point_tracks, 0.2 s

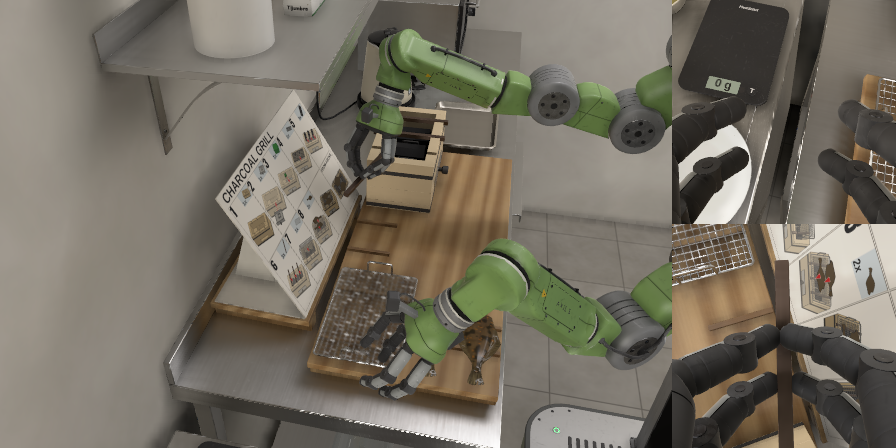R 57 -109 1344, -30 91 29, -86 -39 33, 0, tips 18 -9 143, 18 5 143, -18 11 147, -18 -11 147. L 62 217 974, -63 60 50, 3 -62 78, 56, tips 18 41 147, 18 -31 147, -18 -31 147, -18 32 147. Base. Camera 1866, -2 -78 -62
0: (380.6, 115.6, 1.310)
1: (366.4, 172.4, 1.341)
2: (358.1, 168.9, 1.348)
3: (0.018, -0.009, 0.143)
4: (0.018, 0.005, 0.143)
5: (-0.018, 0.011, 0.147)
6: (-0.018, -0.011, 0.147)
10: (431.6, 325.1, 0.914)
11: (375.7, 346.5, 1.004)
12: (376.4, 386.7, 0.945)
13: (0.018, 0.041, 0.147)
14: (0.018, -0.031, 0.147)
15: (-0.018, -0.031, 0.147)
16: (-0.018, 0.032, 0.147)
base: (0.000, 0.000, 0.000)

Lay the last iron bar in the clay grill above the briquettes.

0: (388.7, 107.6, 1.311)
1: (371.0, 163.2, 1.346)
2: (363.2, 159.0, 1.355)
3: (0.018, -0.007, 0.142)
4: (0.018, 0.004, 0.142)
5: (-0.018, 0.000, 0.142)
6: (-0.018, 0.002, 0.141)
10: (431.7, 324.9, 0.914)
11: (375.8, 351.5, 0.996)
12: (376.4, 380.6, 0.953)
13: (0.018, 0.030, 0.147)
14: (0.018, -0.018, 0.147)
15: (-0.018, -0.018, 0.147)
16: (-0.018, 0.019, 0.147)
